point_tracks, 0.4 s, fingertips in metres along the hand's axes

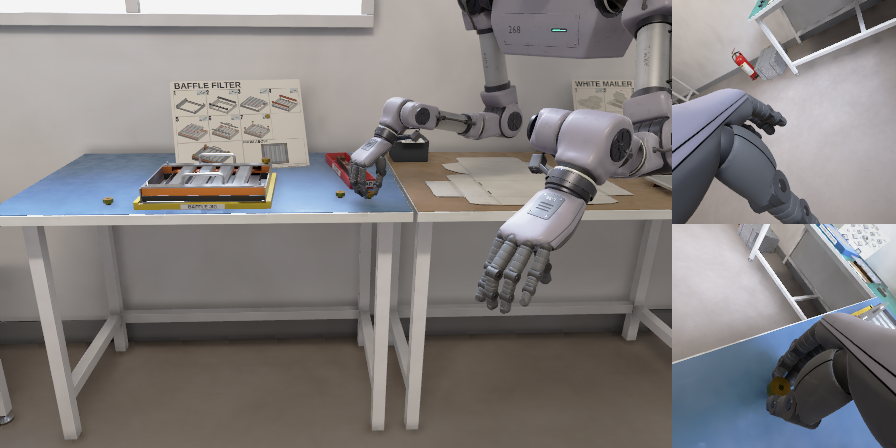R 87 -85 1442, -1 94 35, -84 18 -51, 18, tips 14 28 124, 22 61 126, 5 61 125, -11 54 122, -30 55 109. L 251 86 761, -1 94 34, 84 -18 51, 96, tips 15 12 123, 26 -105 124, 5 -106 125, -16 -106 122, -40 -102 103. Base. Camera 1225, 1 -94 -34
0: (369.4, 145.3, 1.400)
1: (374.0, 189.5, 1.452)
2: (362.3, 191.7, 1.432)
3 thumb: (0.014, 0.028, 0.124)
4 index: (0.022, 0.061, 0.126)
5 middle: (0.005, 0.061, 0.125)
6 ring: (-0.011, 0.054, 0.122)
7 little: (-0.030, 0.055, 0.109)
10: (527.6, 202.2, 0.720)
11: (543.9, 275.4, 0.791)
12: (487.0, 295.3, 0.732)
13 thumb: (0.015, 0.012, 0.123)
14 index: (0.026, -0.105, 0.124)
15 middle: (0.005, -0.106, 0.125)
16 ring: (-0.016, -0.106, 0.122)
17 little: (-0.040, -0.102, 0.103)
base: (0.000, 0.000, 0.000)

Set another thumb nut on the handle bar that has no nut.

0: (350.1, 123.5, 1.376)
1: (352.5, 169.6, 1.424)
2: (346.2, 171.0, 1.410)
3 thumb: (0.016, 0.046, 0.119)
4 index: (0.021, 0.050, 0.122)
5 middle: (0.005, 0.057, 0.124)
6 ring: (-0.011, 0.055, 0.122)
10: (527.5, 202.1, 0.720)
11: (543.8, 275.4, 0.791)
12: (487.0, 295.2, 0.732)
